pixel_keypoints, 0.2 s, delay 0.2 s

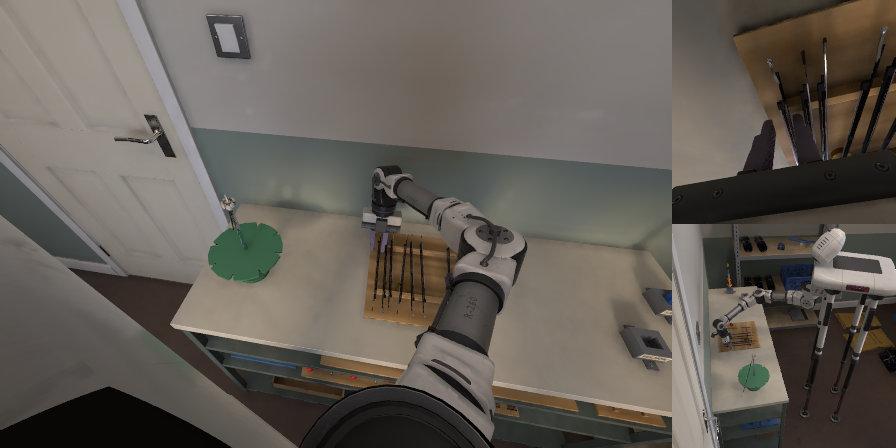R 128 70 856, -5 87 49, 98 12 -12, 22. Base. Head 30 47. Camera 709, 0 -68 -73

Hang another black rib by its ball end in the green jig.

R545481500536532498543533501 B500500500
